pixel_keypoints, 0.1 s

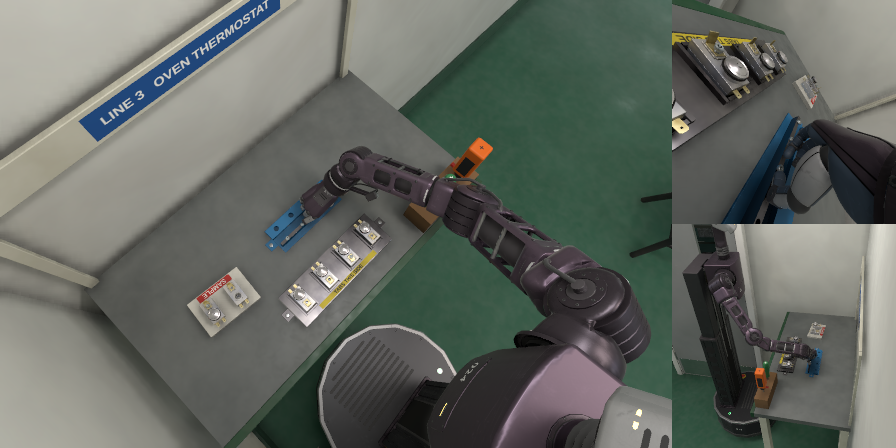R -53 -30 1046, -23 16 96, -69 67 -27, 10, tips 14 24 90, 14 56 91, 5 36 62, -8 33 56, -18 33 50. Base. Camera 1824, 6 -32 -95

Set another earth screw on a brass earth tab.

R487466500481476499475485501t500504500i500496501m500500500r500500500l500500500 B500500500
